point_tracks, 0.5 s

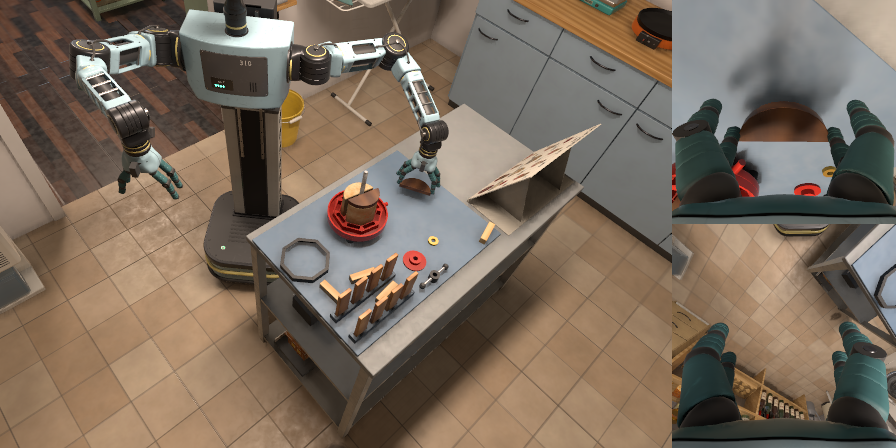R -466 -94 1199, -9 60 80, 99 10 4, 112, tips 19 -66 131, 19 66 131, -19 66 131, -19 -66 131. L 284 -146 1665, -11 64 76, 94 31 -12, 112, tips 19 72 127, 19 -72 128, -19 -60 132, -19 60 132. Base. Camera 1285, 9 -60 -80
0: (138.3, 151.5, 1.103)
1: (123.1, 182.8, 1.196)
2: (176.0, 188.4, 1.201)
3: (0.019, -0.066, 0.131)
4: (0.019, 0.066, 0.131)
5: (-0.019, 0.066, 0.131)
6: (-0.019, -0.066, 0.131)
10: (425.1, 155.3, 1.574)
11: (434.6, 186.8, 1.656)
12: (398.3, 175.5, 1.673)
13: (0.019, 0.072, 0.127)
14: (0.019, -0.072, 0.128)
15: (-0.019, -0.060, 0.132)
16: (-0.019, 0.060, 0.132)
base: (0.000, 0.000, 0.000)

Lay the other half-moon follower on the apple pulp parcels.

0: (138.1, 151.7, 1.103)
1: (122.9, 183.0, 1.196)
2: (175.7, 188.5, 1.201)
10: (427.9, 142.5, 1.524)
11: (437.9, 174.4, 1.610)
12: (399.9, 165.3, 1.620)
13: (0.019, 0.073, 0.128)
15: (-0.019, -0.043, 0.135)
16: (-0.019, 0.043, 0.135)
